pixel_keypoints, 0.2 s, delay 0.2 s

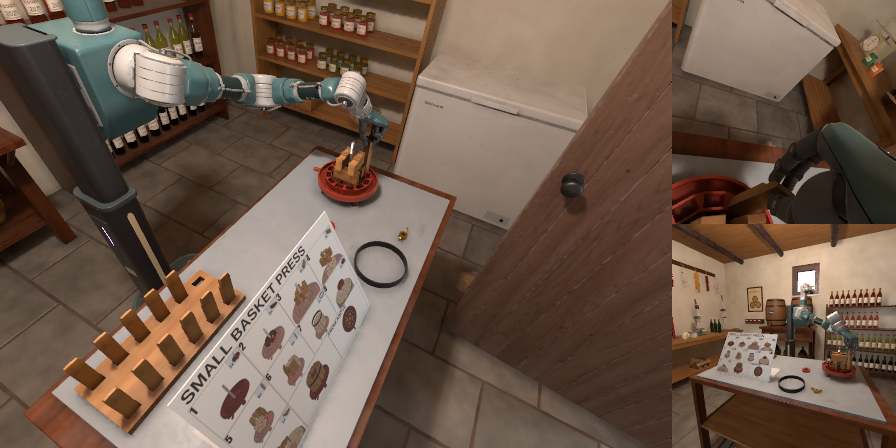R 107 -269 1044, -5 69 72, 83 -37 41, 6, tips 16 37 124, 24 57 125, 6 58 125, -10 42 56, -22 42 51. Base. Camera 1549, 8 -69 -72

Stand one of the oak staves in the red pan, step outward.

R535327507529379507533377503t501506499i499496499m500496499r500499500l500500500 B500500500
